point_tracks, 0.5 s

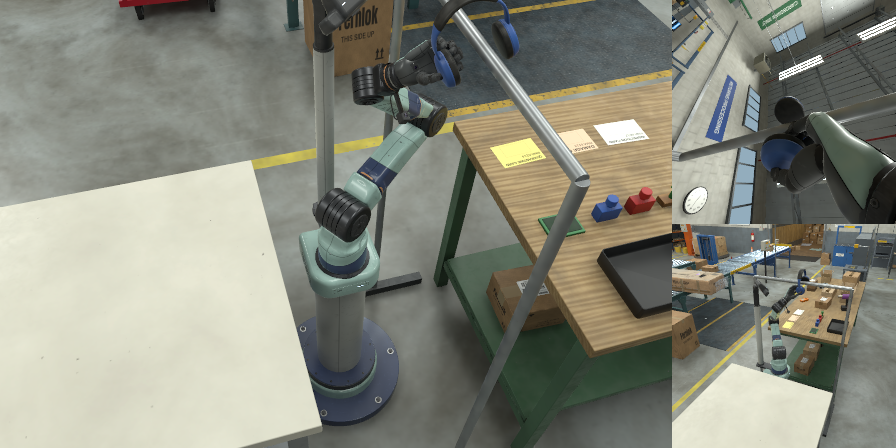R 231 -315 1219, 28 29 -92, 82 -57 6, 28, tips 14 21 124, 22 64 125, 4 65 125, -13 67 122, -28 62 109. Camera 2244, 0 -64 -77
0: (424.0, 65.8, 1.329)
1: (438.7, 75.3, 1.217)
2: (457.7, 62.3, 1.220)
3: (0.014, 0.021, 0.124)
4: (0.022, 0.064, 0.125)
5: (0.004, 0.065, 0.125)
6: (-0.013, 0.067, 0.122)
7: (-0.028, 0.062, 0.109)

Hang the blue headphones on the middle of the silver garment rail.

0: (410.2, 71.9, 1.363)
1: (434.8, 78.5, 1.256)
2: (447.6, 73.6, 1.266)
3: (0.016, 0.054, 0.113)
4: (0.021, 0.048, 0.120)
5: (0.004, 0.055, 0.121)
6: (-0.012, 0.063, 0.121)
7: (-0.027, 0.061, 0.109)
